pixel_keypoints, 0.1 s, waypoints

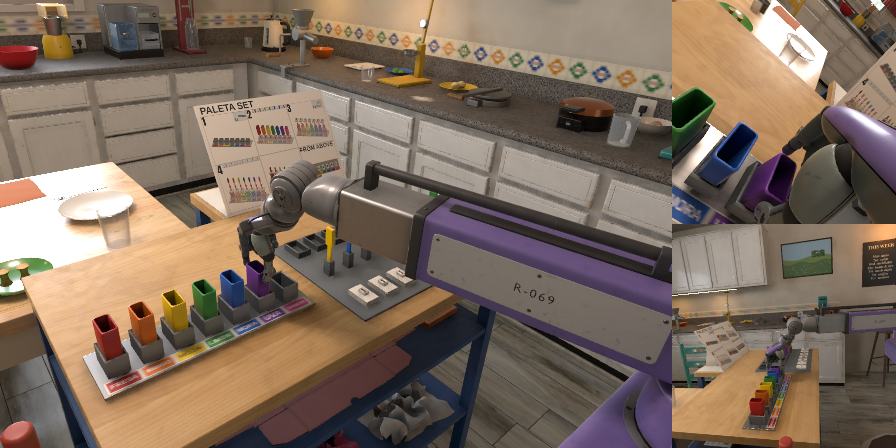R -150 82 919, -3 89 46, -64 -37 67, 34, tips 15 12 122, 15 84 123, 6 36 86, -9 31 79, -18 32 70. Base. Camera 589, 4 -89 -46

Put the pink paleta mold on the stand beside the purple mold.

R418458489430556488413535492t500498500i500502500m500500500r500500499l500500501
